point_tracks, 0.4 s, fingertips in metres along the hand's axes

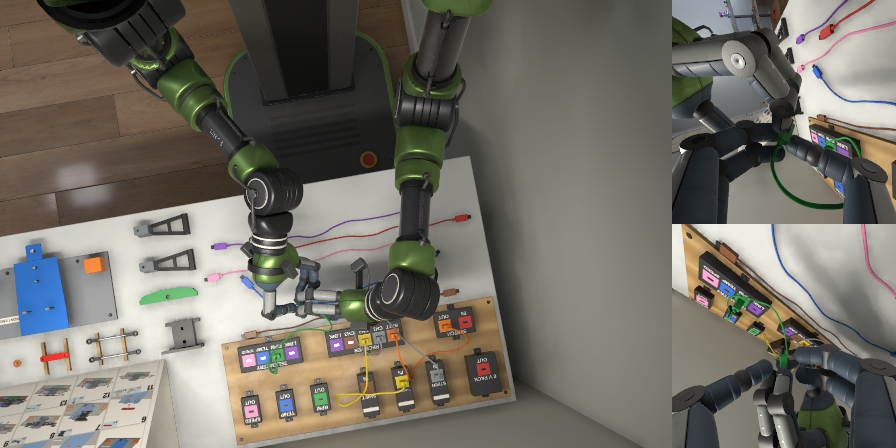R -65 141 1265, 35 64 68, 57 -72 39, 21, tips 0 -20 130, 12 18 131, -12 18 131. L -66 152 1262, -93 7 35, 36 33 87, 3, tips 0 10 129, 12 -13 131, -12 -5 129. Base. Camera 1401, 0 -8 -100
0: (272.0, 261.0, 1.184)
1: (292.4, 310.1, 1.257)
2: (305.8, 292.9, 1.273)
3 thumb: (0.000, -0.020, 0.130)
4 index: (0.012, 0.018, 0.131)
5 middle: (-0.012, 0.018, 0.131)
10: (361.6, 305.4, 1.219)
11: (301.0, 308.9, 1.272)
12: (296.0, 306.2, 1.252)
13 thumb: (0.000, 0.010, 0.129)
14 index: (0.012, -0.013, 0.131)
15 middle: (-0.012, -0.005, 0.129)
base: (0.000, 0.000, 0.000)

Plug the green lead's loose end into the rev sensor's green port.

0: (255.9, 267.2, 1.169)
1: (288.0, 307.7, 1.250)
2: (298.6, 287.6, 1.261)
3 thumb: (0.000, -0.020, 0.129)
4 index: (0.012, 0.019, 0.130)
10: (362.6, 309.7, 1.224)
11: (299.9, 308.7, 1.269)
12: (296.4, 305.1, 1.252)
13 thumb: (0.000, 0.007, 0.127)
14 index: (0.012, -0.009, 0.128)
15 middle: (-0.012, -0.006, 0.129)
